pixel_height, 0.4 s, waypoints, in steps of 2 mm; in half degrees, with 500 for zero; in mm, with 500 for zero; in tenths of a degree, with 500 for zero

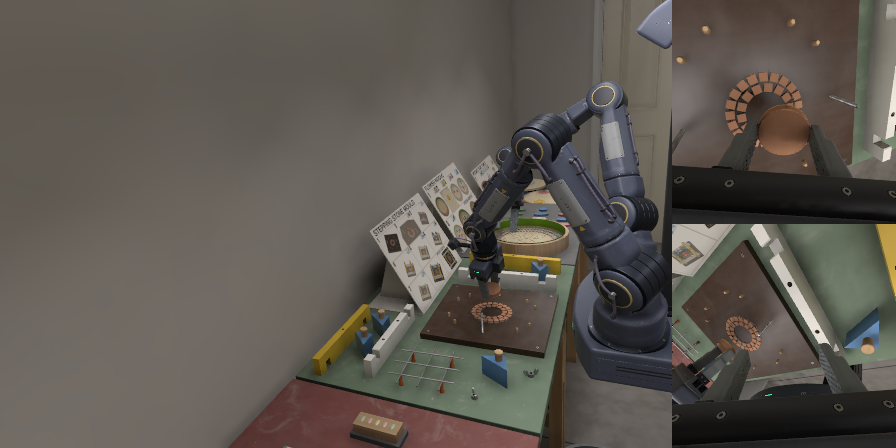R 469 549 1470, -22 89 -41, 78 41 47, 71. L 353 643 1255, 16 95 28, 63 -32 71, 53. Base. Camera 1564, -4 30 95, 99 13 0

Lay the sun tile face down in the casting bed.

R509218508546456489500 L490299440468505520490
